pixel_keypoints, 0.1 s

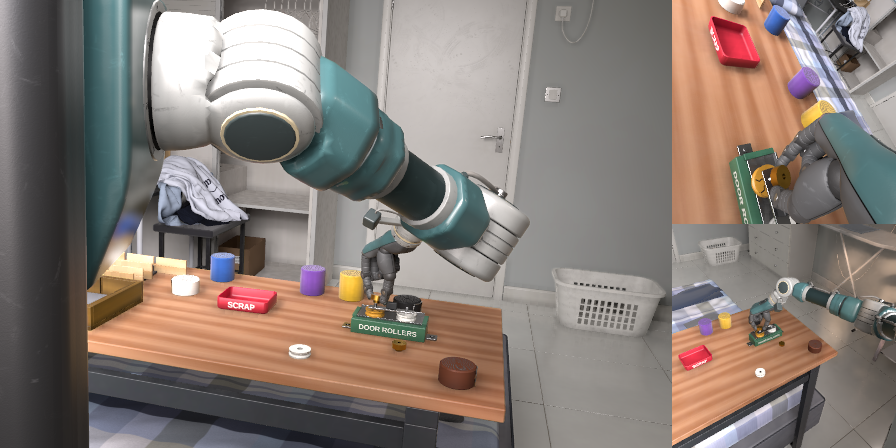R 76 134 1185, -6 98 21, -52 -21 83, 10, tips 11 29 124, 16 63 125, 7 45 63, -10 41 57, -21 41 52. Camera 432, 6 -98 -20

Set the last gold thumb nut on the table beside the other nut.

R544512500543607504536603497t504506499i501493498m500500500r500502499l500501499
